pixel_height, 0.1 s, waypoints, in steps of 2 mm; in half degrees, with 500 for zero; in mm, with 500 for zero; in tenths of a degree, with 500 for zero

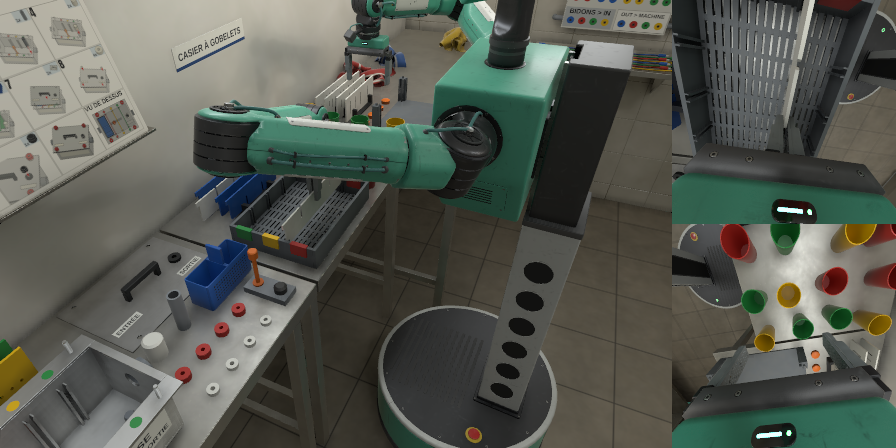R 77 510 1362, 0 100 0, -90 1 43, 110. L -79 675 994, 0 100 0, 90 0 -44, 4. Base. Camera 1618, -2 61 79, 100 4 0

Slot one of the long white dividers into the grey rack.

R367077554499500499500 L314197467500501500496 B500500500
